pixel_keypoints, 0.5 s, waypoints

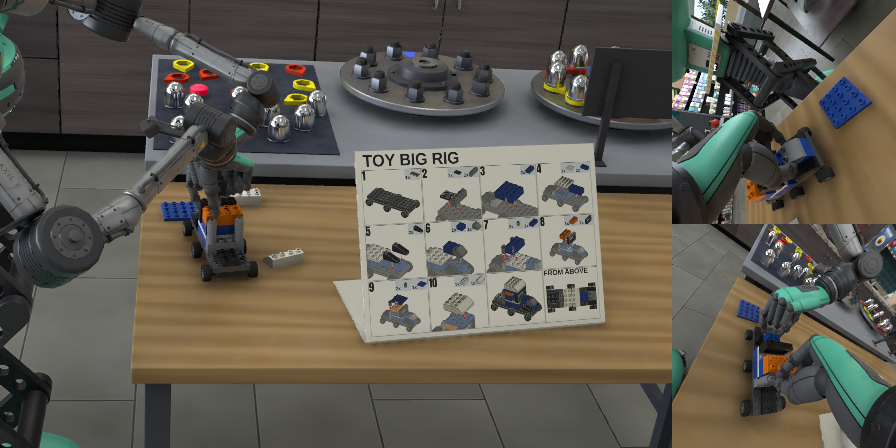R -200 -25 1876, -7 89 46, 19 -44 88, 0, tips 14 41 123, 18 52 126, 6 44 68, -10 41 61, -21 40 55. L -223 -41 2001, 5 100 8, 94 -7 32, 15, tips 15 -26 124, 15 -67 126, 6 -45 63, -10 -42 56, -22 -42 51. Base. Camera 969, 8 -89 -46

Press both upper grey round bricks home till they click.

R378388502375489502378481502t501504499i500496498m500500500r500500500l500500500 L371364500381464499370465501t502487497i502513497m500500500r500501500l500500500 B500500500
